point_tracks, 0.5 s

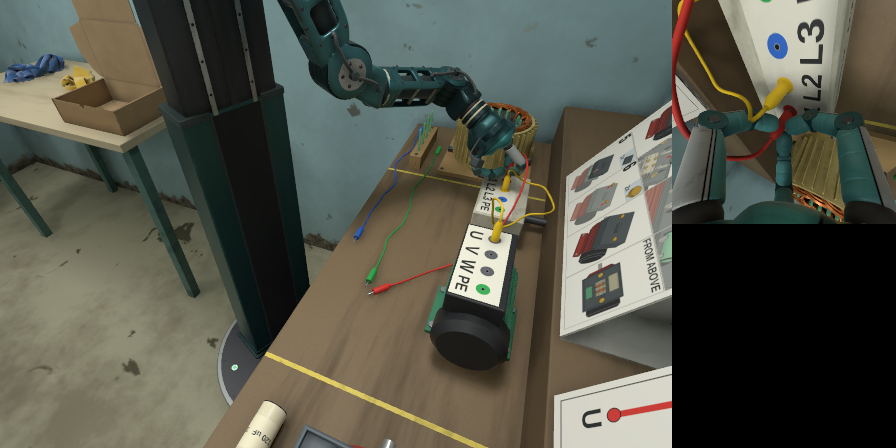R 390 -117 866, 57 63 53, -38 -37 85, 11, tips 0 -16 137, 9 5 134, -13 7 137. Base. Camera 1355, -5 -76 -65
0: (487.8, 131.4, 0.802)
1: (512.1, 173.0, 0.852)
2: (501.8, 169.5, 0.879)
3: (0.000, -0.016, 0.137)
4: (0.009, 0.005, 0.134)
5: (-0.013, 0.007, 0.137)
base: (0.000, 0.000, 0.000)

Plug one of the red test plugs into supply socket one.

0: (488.7, 131.3, 0.800)
1: (514.0, 173.7, 0.848)
2: (500.4, 169.0, 0.882)
3: (0.000, -0.019, 0.136)
4: (0.015, 0.009, 0.136)
5: (-0.016, 0.009, 0.137)
